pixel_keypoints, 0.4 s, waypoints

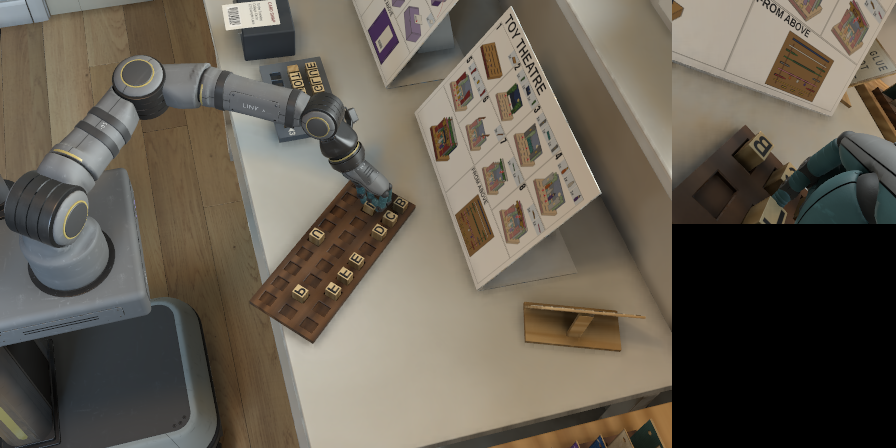R 67 -37 1483, -3 54 84, 83 49 -28, 9, tips 13 23 104, 14 53 105, 6 37 59. Base. Camera 1255, 3 -54 -84

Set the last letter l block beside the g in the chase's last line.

R535382486526441486536448488t501510498i501492497m500500497 B500500500
